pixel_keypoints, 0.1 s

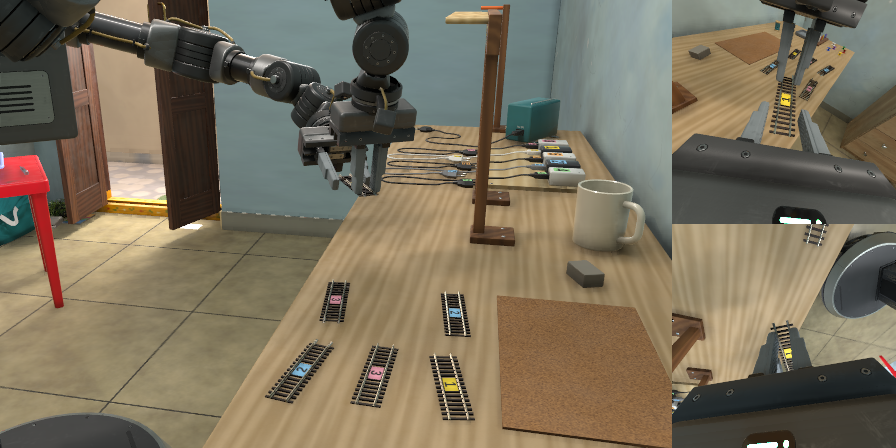R 44 -60 942, -7 85 53, -95 11 -30, 18. L 22 -70 1014, 27 65 -71, -96 10 -28, 42. Camera 376, 0 -94 -33

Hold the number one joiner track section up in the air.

R537323500535437498523439503 L494370498495436498532432499
